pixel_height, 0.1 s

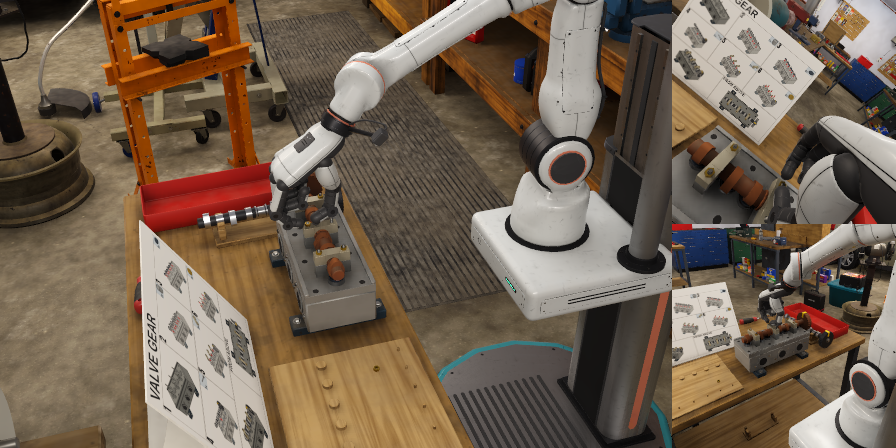R -97 807 1190, 1 100 -1, -94 1 -33, 3, tips 25 49 155, 26 84 157, 9 63 101, -14 58 91, -31 57 82. Base. Camera 958, -3 56 83, 100 5 0

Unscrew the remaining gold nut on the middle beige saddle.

R306224152501517501499t500500500i500500500m500500502r500499502l500500502
